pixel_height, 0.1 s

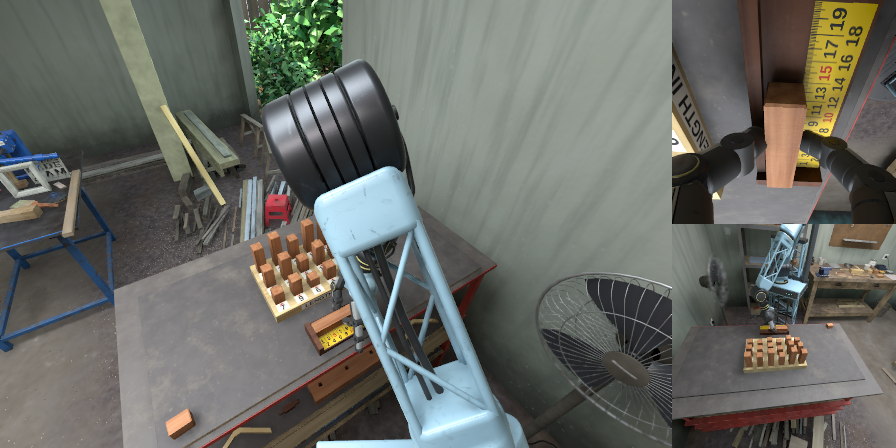R 20 761 490, -30 93 -19, 52 0 -85, 25, tips 0 -27 175, 30 119 162, 0 22 178, -30 119 161. Base. Camera 823, 0 65 76, 100 0 0

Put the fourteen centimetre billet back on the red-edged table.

R342308075501499500485t500529487i500492506m500458476r500492506 B500500500
